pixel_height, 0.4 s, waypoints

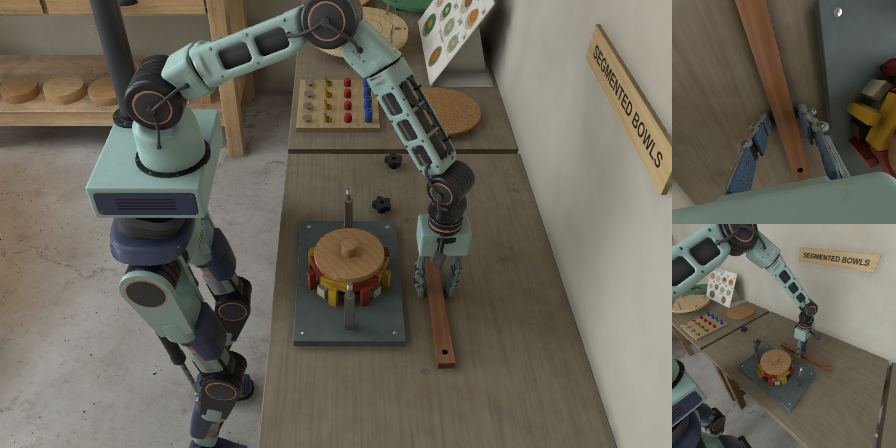R 204 1018 877, 1 100 0, -100 1 -1, 49. Base. Camera 1042, 0 69 72, 100 0 0

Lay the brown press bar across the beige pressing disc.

R435285024500500500469 B500500500
